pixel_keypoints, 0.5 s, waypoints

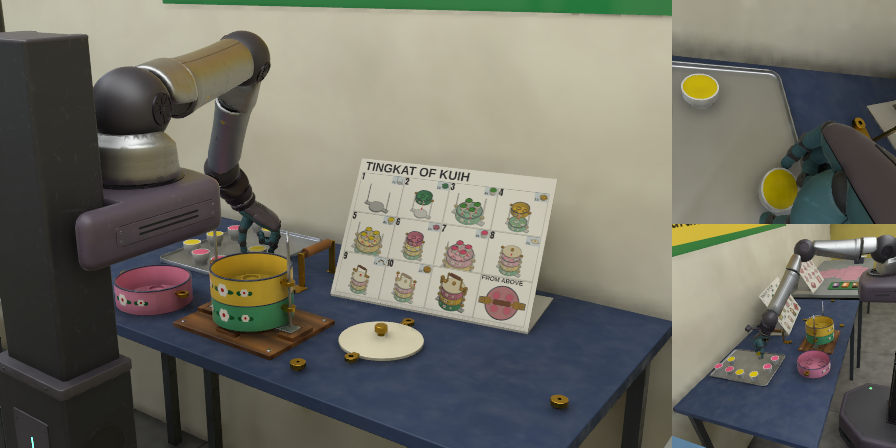R -182 57 1917, -18 88 44, 94 3 33, 32, tips 15 15 124, 15 79 125, 6 43 75, -10 40 66, -21 39 59. Base. Camera 659, -1 -95 -30

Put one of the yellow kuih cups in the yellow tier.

R429469500413537501430537500t500507500i500493500m500500500r500500500l500500500
